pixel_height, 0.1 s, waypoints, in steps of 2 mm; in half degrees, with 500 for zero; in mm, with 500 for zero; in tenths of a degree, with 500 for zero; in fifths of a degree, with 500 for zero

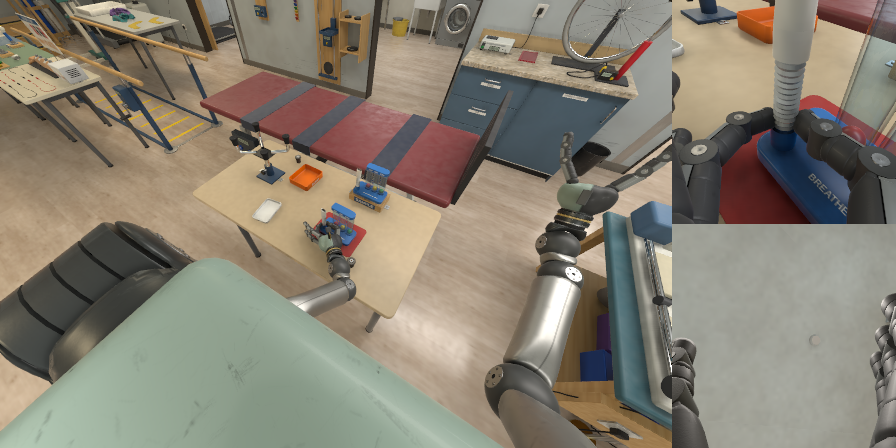R 582 283 410, 24 -77 59, -63 33 70, 126, tips 0 -75 145, 23 74 147, 0 74 147, -23 74 147. L -50 763 556, -26 18 95, 97 3 26, 9, tips 0 15 143, 23 -77 146, 0 -12 146, -23 -78 145. Base. Head 32 53. Camera 1590, 0 81 59, 100 0 0

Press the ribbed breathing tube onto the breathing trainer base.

R614145654500500500500t500500500i500500500m500500500r500500500 L323224414500500500492t500472484i500503500m500543469r500504501 B500500500 E500500
